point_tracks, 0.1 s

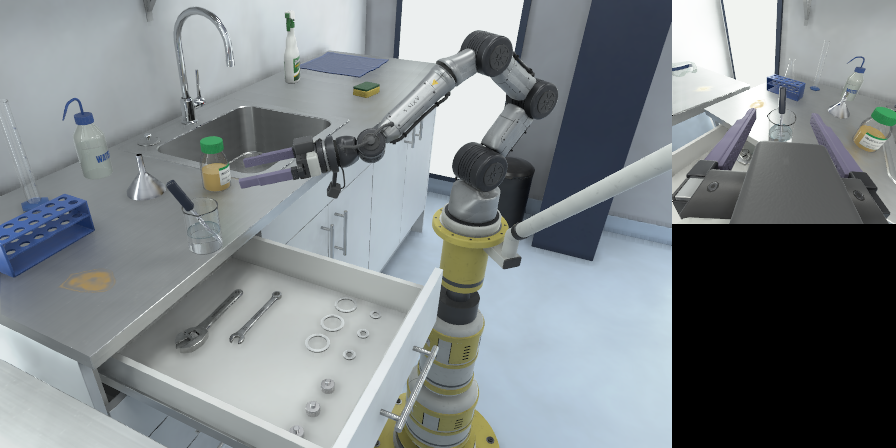R -168 -100 972, -98 20 5, -6 -52 85, 80. Camera 733, 0 -85 -52
0: (308.6, 158.1, 0.966)
1: (245.0, 182.7, 0.929)
2: (249.5, 160.1, 1.014)

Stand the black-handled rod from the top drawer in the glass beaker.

done
